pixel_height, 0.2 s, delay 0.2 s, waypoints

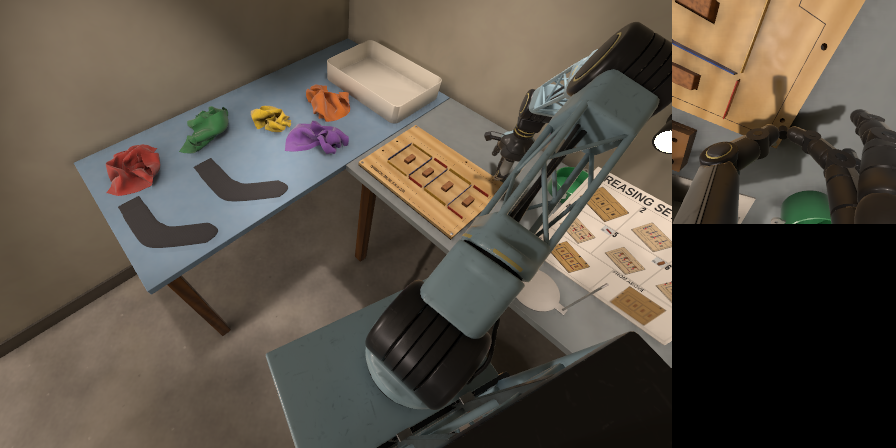R 581 859 795, 2 100 2, 42 -3 91, 9, tips 0 -19 175, 30 95 176, 0 14 178, -30 96 176. Base. Head -25 56. Camera 922, 0 83 55, 100 0 0

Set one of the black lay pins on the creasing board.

R497172057500500500491t500513495i500500500m500480491r500500500 B500500500
